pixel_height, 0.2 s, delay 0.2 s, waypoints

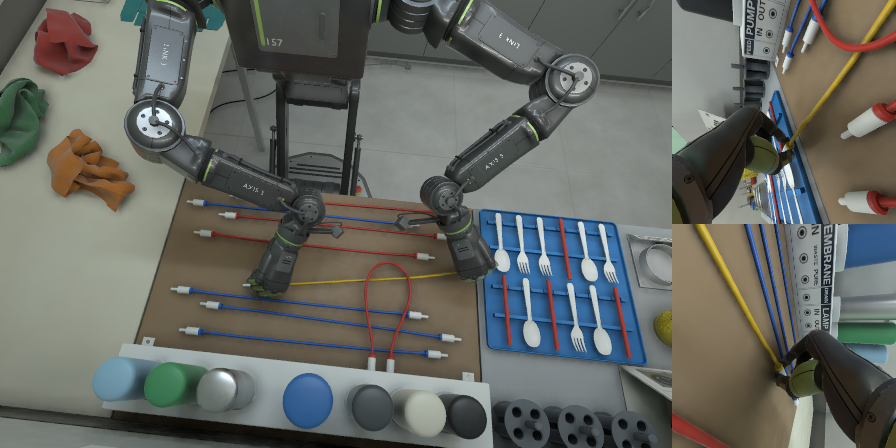R -144 796 203, -65 76 -4, 5 -1 -100, 0, tips 15 38 124, 16 61 126, 7 44 67, -10 40 59, -21 38 54. L 340 774 235, 63 77 5, -7 -1 100, 0, tips 15 -37 124, 15 -60 126, 7 -45 63, -10 -42 56, -20 -38 53. Base. Camera 810, 3 92 40, 100 -3 0

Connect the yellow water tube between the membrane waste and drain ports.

R258282011501500500501t504528487i504477491m500500500r500500499l501500500 L477267036500500500499t504472486i505528488m500500500r499500500l501500500 B500500500
